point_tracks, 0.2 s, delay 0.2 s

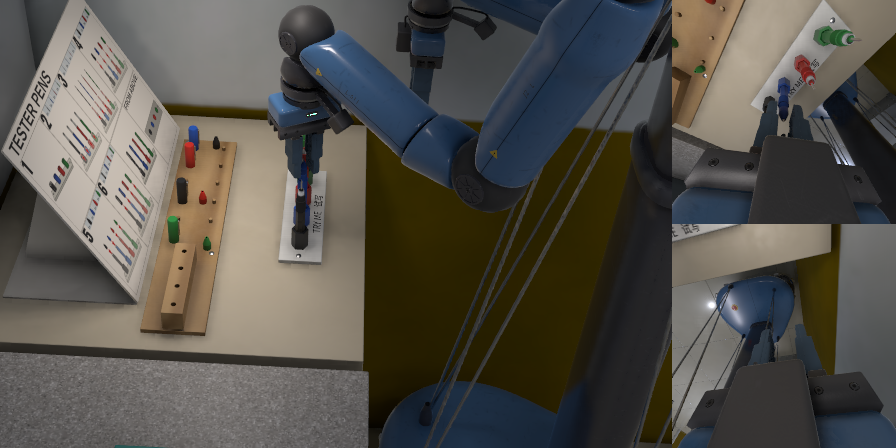R 133 -212 1677, -6 75 66, 3 -66 75, 30. L -48 -88 1556, -4 75 66, 91 -25 34, 19. Base. Camera 1943, 5 -75 -66
0: (427.4, 24.2, 1.598)
1: (419.0, 98.7, 1.658)
2: (418.2, 81.3, 1.695)
10: (304.0, 96.3, 1.476)
11: (314.4, 160.5, 1.562)
12: (290.4, 166.5, 1.549)
base: (0.000, 0.000, 0.000)

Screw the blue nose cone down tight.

0: (427.5, 24.1, 1.598)
1: (419.1, 98.7, 1.658)
2: (418.3, 81.2, 1.695)
10: (304.3, 97.2, 1.476)
11: (305.7, 156.0, 1.570)
12: (299.1, 171.7, 1.542)
